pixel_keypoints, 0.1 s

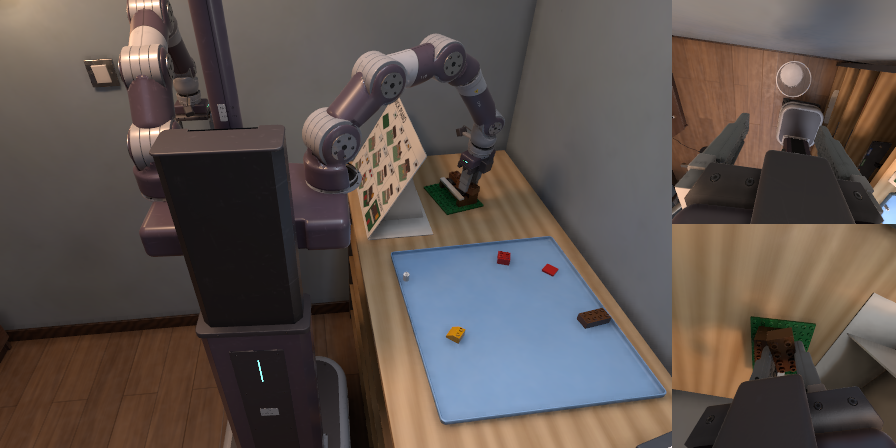R 394 -118 1412, -4 69 73, -81 41 -42, 30. L -427 -266 1484, 4 79 62, 100 -4 0, 94. Base. Camera 886, -4 -79 -62

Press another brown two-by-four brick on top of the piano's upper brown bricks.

R637379527632423525622428531 L355318500
